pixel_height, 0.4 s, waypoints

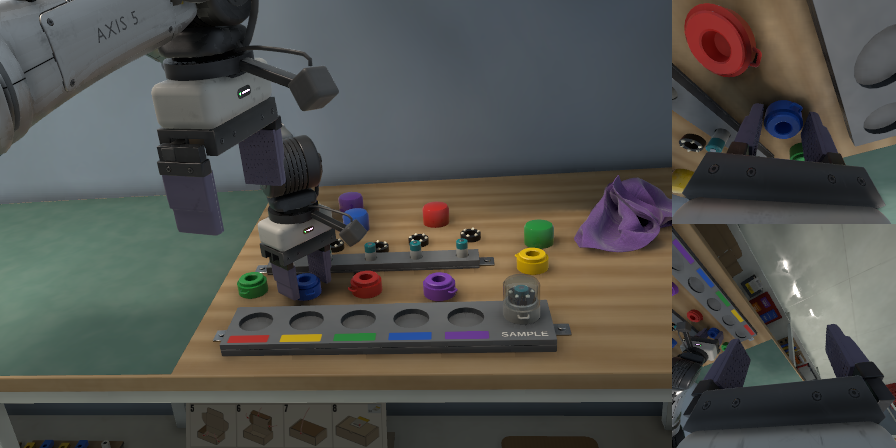R -110 208 553, 0 100 0, -41 0 -91, 94. L -99 477 890, 0 100 0, -74 0 -67, 49. Base. Camera 500, -5 41 91, 99 11 0

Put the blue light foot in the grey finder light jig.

L304278025500501500490
